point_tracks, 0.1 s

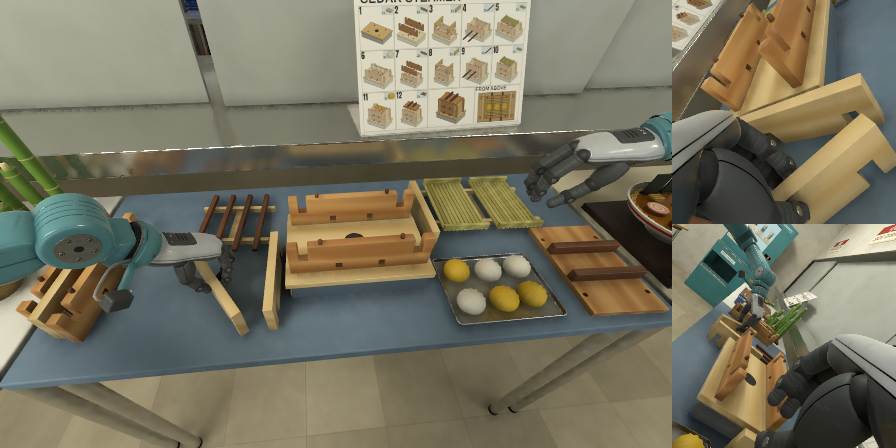R 338 -45 458, -40 62 67, -91 -35 -22, 23, tips 15 28 124, 24 66 125, 6 66 125. L -219 105 512, 0 71 70, -74 47 -49, 11, tips 15 -33 124, 24 -59 126, 6 -60 125. Base. Head -5 45. Camera 497, 0 -71 -70
0: (626.8, 133.0, 0.377)
1: (555.1, 200.1, 0.463)
2: (535.2, 190.1, 0.454)
3: (0.015, 0.028, 0.124)
4: (0.024, 0.066, 0.125)
5: (0.006, 0.066, 0.125)
10: (189.5, 236.0, 0.428)
11: (204.8, 286.6, 0.504)
12: (221.2, 276.6, 0.520)
13: (0.015, -0.033, 0.124)
14: (0.024, -0.059, 0.126)
15: (0.006, -0.060, 0.125)
base: (0.000, 0.000, 0.000)
head: (-0.095, 0.778)

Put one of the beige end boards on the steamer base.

0: (627.1, 133.0, 0.377)
1: (555.3, 200.0, 0.463)
2: (535.4, 190.1, 0.453)
3: (0.015, 0.027, 0.124)
5: (0.006, 0.066, 0.126)
10: (183.8, 219.2, 0.406)
11: (203.8, 272.8, 0.485)
12: (214.9, 266.5, 0.495)
13: (0.016, -0.047, 0.120)
14: (0.023, -0.051, 0.124)
15: (0.006, -0.054, 0.122)
head: (-0.096, 0.779)
